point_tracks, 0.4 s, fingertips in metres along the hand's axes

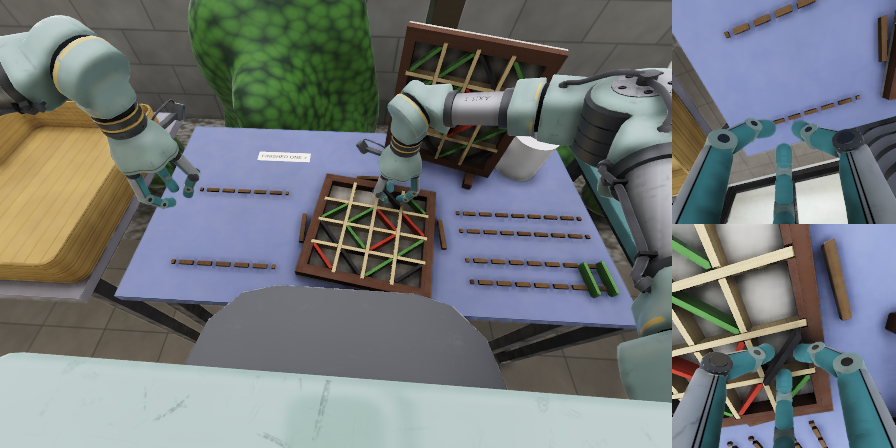R 137 -72 706, -1 55 84, 84 -45 30, 24, tips 0 -20 147, 17 10 146, -17 10 147. L -299 -59 538, 0 54 84, 99 -12 7, 21, tips 0 18 147, 17 -9 147, -16 -9 147. Base. Camera 597, 0 -54 -84
0: (400.5, 157.5, 0.605)
1: (383.8, 197.4, 0.699)
2: (397.8, 189.8, 0.712)
3 thumb: (0.000, -0.020, 0.147)
4 index: (0.017, 0.010, 0.146)
5 middle: (-0.017, 0.010, 0.147)
10: (137.9, 141.4, 0.437)
11: (186.3, 190.2, 0.539)
12: (163.8, 192.7, 0.536)
13 thumb: (0.000, 0.018, 0.147)
14 index: (0.017, -0.009, 0.147)
15 middle: (-0.016, -0.009, 0.147)
base: (0.000, 0.000, 0.000)

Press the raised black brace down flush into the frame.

0: (402.0, 151.6, 0.592)
1: (384.7, 193.1, 0.686)
2: (399.0, 185.5, 0.699)
4 index: (0.017, 0.011, 0.146)
10: (138.2, 141.3, 0.437)
11: (186.4, 190.2, 0.539)
12: (164.0, 192.6, 0.536)
14 index: (0.016, -0.009, 0.147)
